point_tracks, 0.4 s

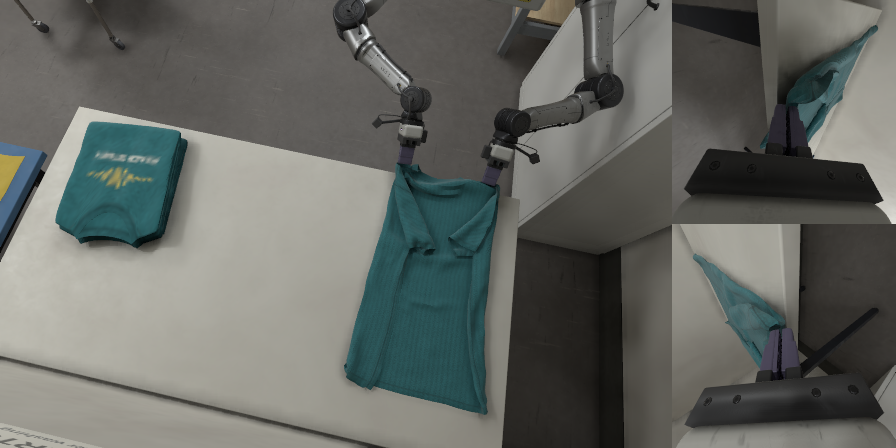R 207 -193 1253, -13 94 31, -1 -32 95, 2. L 454 -130 1240, -25 91 32, -23 26 -94, 2. Base. Camera 1138, 3 -34 -94
0: (411.7, 117.8, 1.216)
1: (404.7, 159.3, 1.243)
2: (403.5, 158.0, 1.264)
10: (504.0, 139.6, 1.202)
11: (488.9, 179.8, 1.230)
12: (488.1, 178.5, 1.250)
base: (0.000, 0.000, 0.000)

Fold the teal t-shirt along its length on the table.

0: (411.4, 118.1, 1.220)
1: (404.4, 159.4, 1.248)
2: (403.3, 158.3, 1.267)
10: (503.4, 139.8, 1.207)
11: (488.3, 179.8, 1.236)
12: (487.6, 178.7, 1.254)
